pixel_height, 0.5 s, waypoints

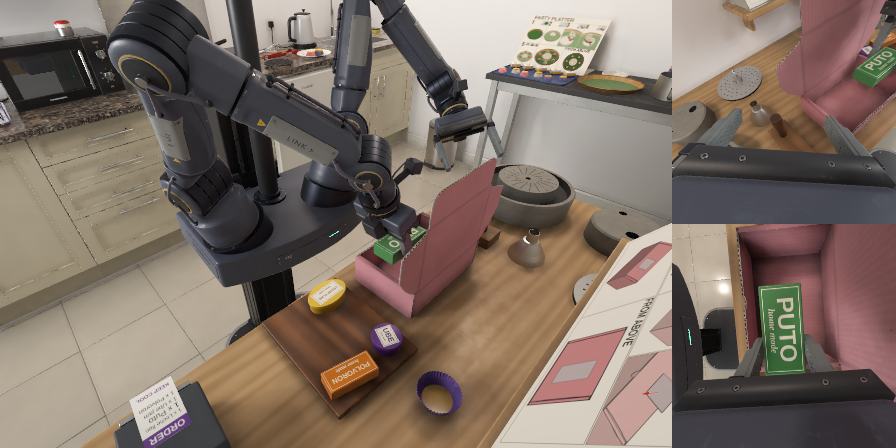R 106 466 555, 27 93 25, 68 0 -73, 51. L 311 389 764, 19 52 -83, -96 26 -6, 110. Base. Camera 586, -2 60 80, 100 3 0

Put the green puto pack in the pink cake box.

R404270039499501501490 L472158198500500500500
